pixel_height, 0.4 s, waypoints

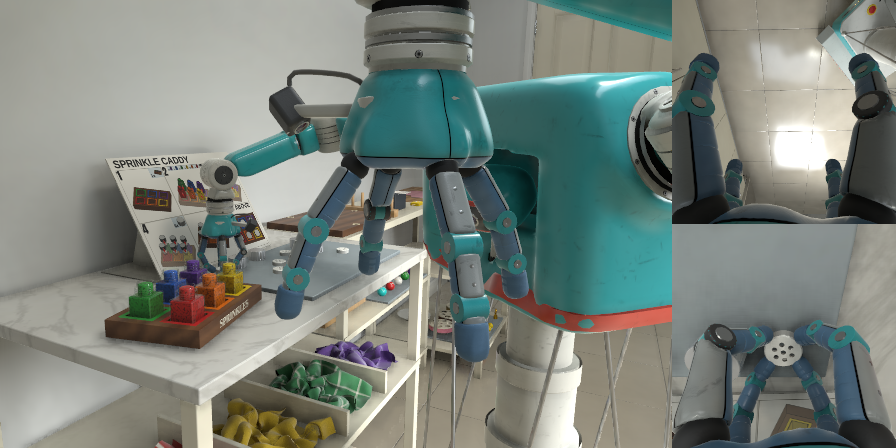R -256 315 1132, 1 100 0, -96 1 -28, 29, tips 0 -22 122, 21 0 121, 0 20 121, -21 0 121. L 45 95 297, 0 100 0, -27 0 96, 126, tips 0 73 123, 73 0 123, 0 -73 123, -73 0 123. Base. Camera 335, 0 18 98, 100 -1 0

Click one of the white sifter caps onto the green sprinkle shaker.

R220254052500500500485t500506498i492500497m500492497r508500497 L407289240 B500500500
